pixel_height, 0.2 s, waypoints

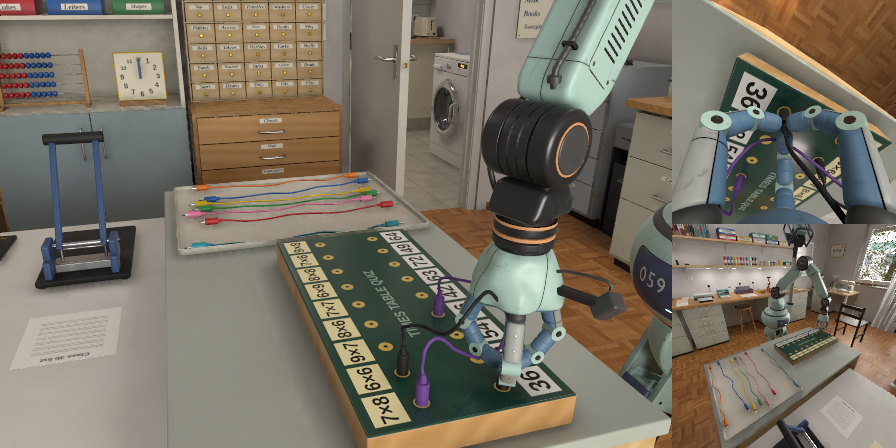R 184 373 514, 0 100 0, -96 0 -27, 8, tips 0 -12 133, 10 6 133, -10 7 133. Base. Camera 436, 0 37 93, 100 0 0

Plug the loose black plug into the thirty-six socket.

R505369063500500500492t500514489i481489483m520488483 B500500500
